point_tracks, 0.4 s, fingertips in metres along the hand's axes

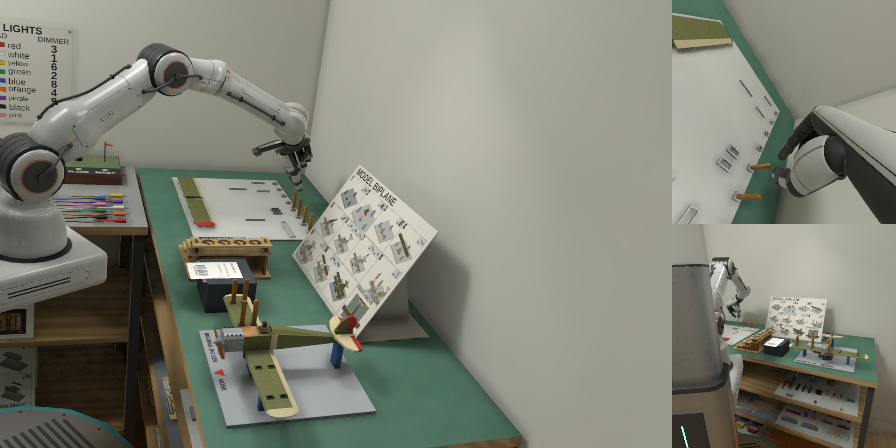R -121 -126 2090, 23 79 56, -31 -49 82, 4, tips 21 48 176, 22 86 178, 9 62 105, -14 57 94, -30 55 84. Base. Camera 793, 16 -91 -38
0: (284.4, 147.6, 2.022)
1: (296.3, 183.2, 2.080)
2: (294.1, 179.7, 2.100)
3 thumb: (0.021, 0.048, 0.176)
4 index: (0.022, 0.086, 0.178)
5 middle: (0.009, 0.062, 0.105)
6 ring: (-0.014, 0.057, 0.094)
7 little: (-0.030, 0.055, 0.084)
base: (0.000, 0.000, 0.000)

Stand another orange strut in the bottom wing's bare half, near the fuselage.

0: (284.6, 148.8, 2.022)
1: (296.4, 184.3, 2.080)
2: (294.3, 180.9, 2.100)
3 thumb: (0.022, 0.048, 0.176)
4 index: (0.022, 0.085, 0.178)
